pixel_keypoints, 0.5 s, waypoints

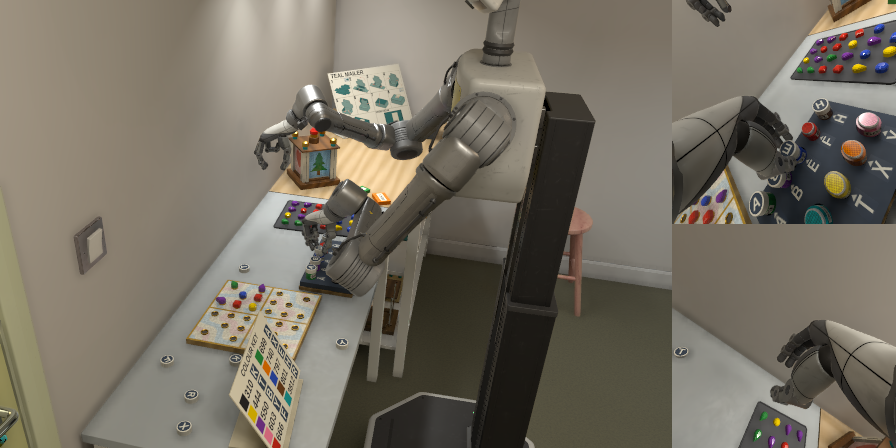R -189 -179 1886, -5 88 47, -98 -13 14, 39, tips 14 23 134, 25 78 135, 7 78 136, -11 44 71. L -48 67 1816, -4 88 46, 76 33 -56, 22, tips 15 -31 134, 26 -70 136, 6 -69 135, -11 -47 60. Base. Camera 990, 4 -88 -47

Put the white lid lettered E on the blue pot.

R437355500448412499427409500t500500500i500500500m500501500r500500500 L484484503489542502476534505t500501500i500498500m500499500r500501500 B500500500
